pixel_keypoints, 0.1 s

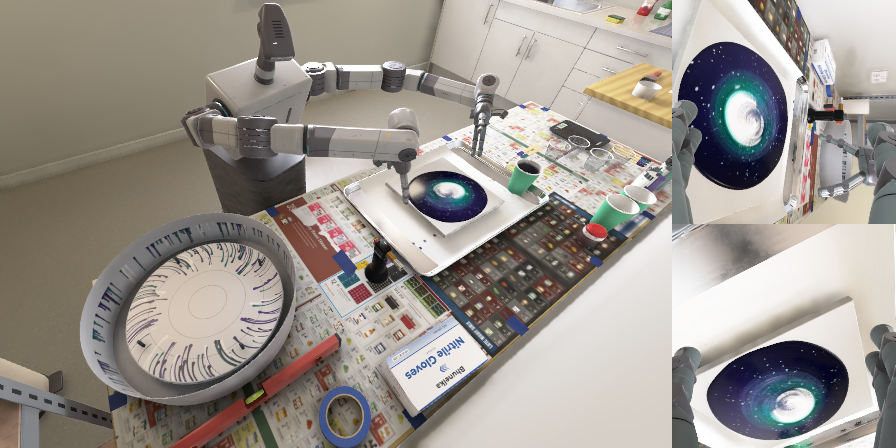R 207 -140 995, 13 49 86, -19 -84 51, 126, tips 0 -75 145, 12 74 147, -12 73 147. L 505 -291 1070, -25 94 -25, -33 -32 -89, 126, tips 0 75 145, 12 -74 147, -12 -74 147. Camera 783, 3 -66 -75

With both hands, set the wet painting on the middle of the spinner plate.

R567401530574461529560411525t500500500i500500500 L647341518645363516641399513
